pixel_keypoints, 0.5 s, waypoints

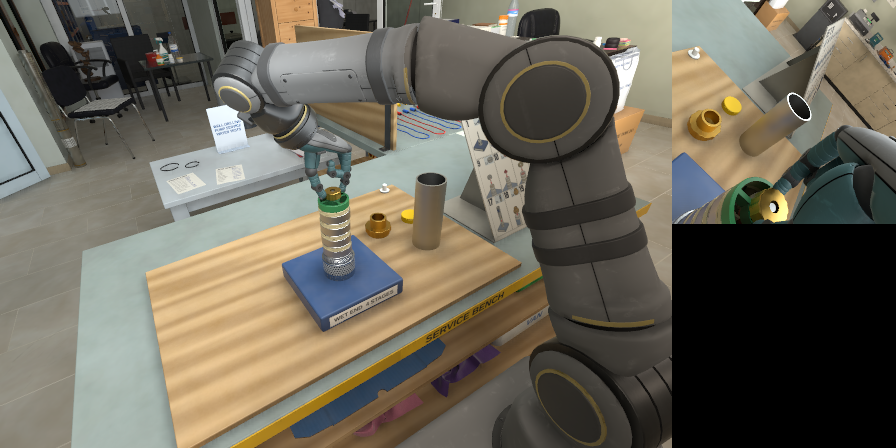R -6 -56 573, 7 83 55, 87 -32 37, 14, tips 13 22 104, 13 58 105, 6 38 53. Base. Camera 1273, -7 -83 -56

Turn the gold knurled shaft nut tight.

R489335498496455478495438516t500495500i500505500m500499505 B500500500
